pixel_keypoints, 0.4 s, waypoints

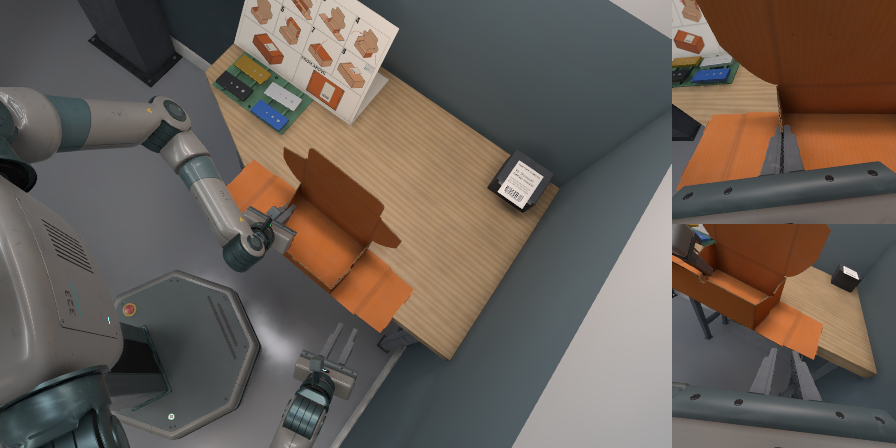R 25 259 1176, 34 -46 82, 93 32 -20, 25. L -122 -39 1282, 29 -38 88, 87 49 -7, 2. Base. Camera 2099, 8 -29 -95

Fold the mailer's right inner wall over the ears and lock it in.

R499732566517665532529679541 L435502512455480513450476512 B500500500
